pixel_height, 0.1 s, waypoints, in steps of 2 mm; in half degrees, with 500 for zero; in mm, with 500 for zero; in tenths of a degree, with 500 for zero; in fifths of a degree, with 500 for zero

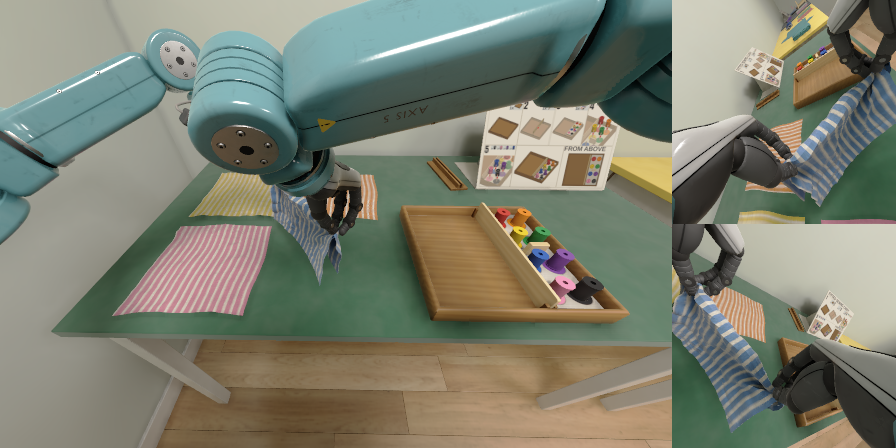R -3 240 259, 0 100 0, 66 -1 75, 0, tips 15 44 122, 22 55 125, 4 53 123. L -123 238 412, 0 100 0, -88 0 -48, 0, tips 17 -42 124, 22 -55 124, 3 -47 117. Base. Head 0 42. Camera 1198, 0 67 74, 100 0 0

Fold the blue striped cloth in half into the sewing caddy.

R334227479500499500500t502514494i498488495m501499499 L276176480500499500500t501487495i499510496m501504497 B500500500 E500502
